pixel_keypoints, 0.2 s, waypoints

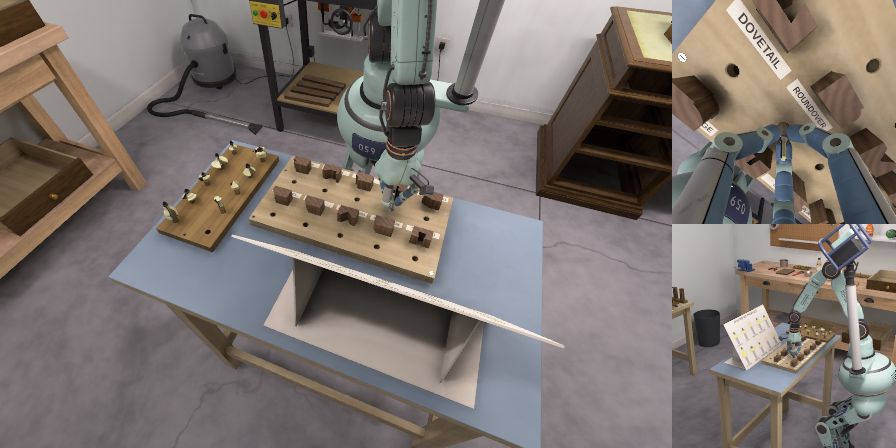R 131 -54 772, 2 61 79, -100 2 1, 8, tips 0 -12 147, 10 6 147, -10 6 147. Base. Camera 612, -1 -61 -79

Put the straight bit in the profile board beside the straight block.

R561409507559467506550466506t500506497i489494494m511495494 B500500500
